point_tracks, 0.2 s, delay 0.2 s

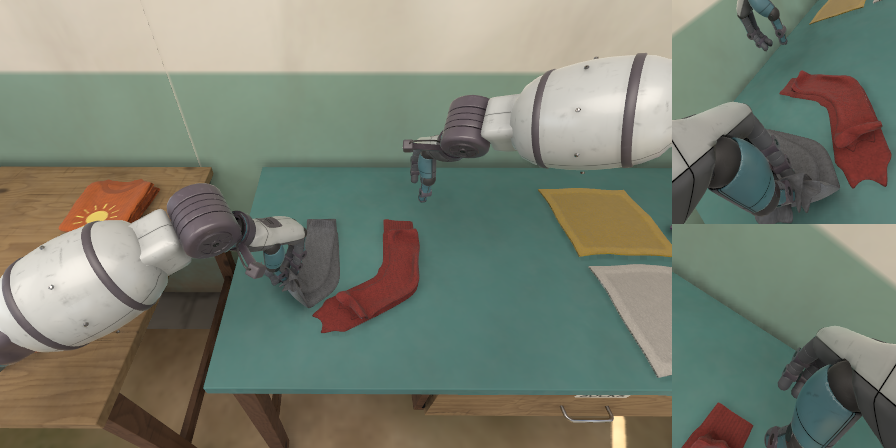R 207 -94 807, 0 70 72, 1 -72 70, 49, tips 21 23 153, 30 93 155, 5 93 154. L -100 95 686, 0 70 71, -62 56 -55, 0, tips 21 -47 154, 30 -67 155, 6 -65 155. Base. Head 0 46. Camera 1459, 0 -70 -72
0: (430.1, 141.7, 0.720)
1: (422.2, 193.8, 0.782)
2: (417.5, 175.7, 0.831)
3: (0.021, 0.023, 0.153)
4: (0.030, 0.093, 0.155)
5: (0.005, 0.093, 0.154)
10: (279.8, 229.1, 0.600)
11: (283.5, 271.8, 0.681)
12: (290.2, 265.7, 0.692)
13: (0.021, -0.047, 0.154)
14: (0.030, -0.067, 0.155)
15: (0.006, -0.065, 0.155)
base: (0.000, 0.000, 0.000)
head: (0.001, 0.798)

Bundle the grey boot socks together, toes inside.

0: (430.0, 141.8, 0.720)
1: (422.2, 193.9, 0.782)
2: (417.4, 175.8, 0.831)
3: (0.022, 0.023, 0.153)
5: (0.006, 0.093, 0.154)
10: (290.1, 218.1, 0.608)
11: (293.0, 262.0, 0.688)
12: (298.7, 255.6, 0.700)
13: (0.023, -0.069, 0.146)
14: (0.029, -0.053, 0.149)
15: (0.006, -0.058, 0.151)
